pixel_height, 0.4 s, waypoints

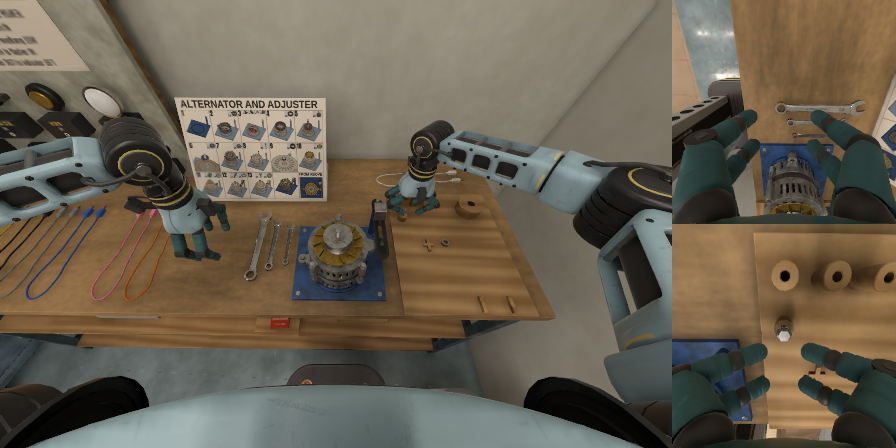R 202 515 412, 1 100 -4, 100 -1 1, 28, tips 19 -22 109, 19 22 109, -19 22 109, -19 -22 109. L -258 413 253, 0 100 1, 1 -1 100, 55, tips 19 35 132, 19 -36 131, -19 -35 131, -19 35 131. Base. Head 0 54. Camera 577, 0 82 58, 100 0 0

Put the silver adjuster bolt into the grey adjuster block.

R402219017501500501500t500500500i500500500m500500500r500500500 L210239163500500500499t500501500i500500500m500500500r500500500 B500500500 E500500
